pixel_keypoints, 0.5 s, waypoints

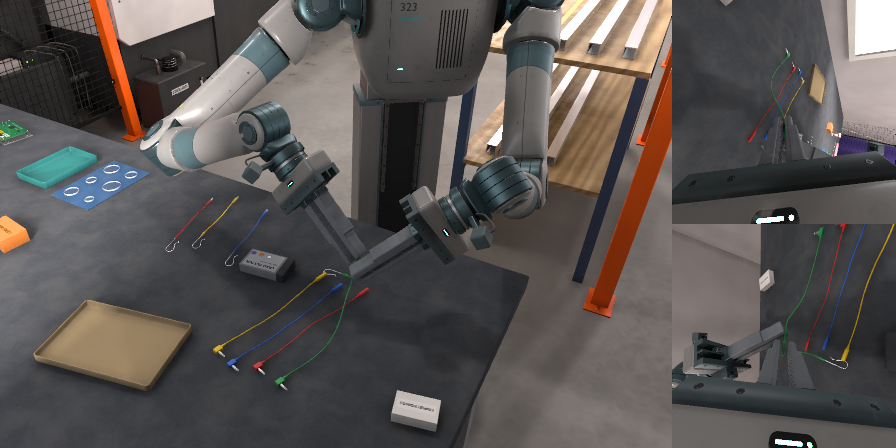R 29 47 942, 58 81 -4, -50 39 77, 15. L 39 78 917, -81 53 24, -55 -57 -61, 6. Camera 670, 0 -82 -57

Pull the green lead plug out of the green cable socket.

R475453500520538506513544494 L586512500520565502526576498
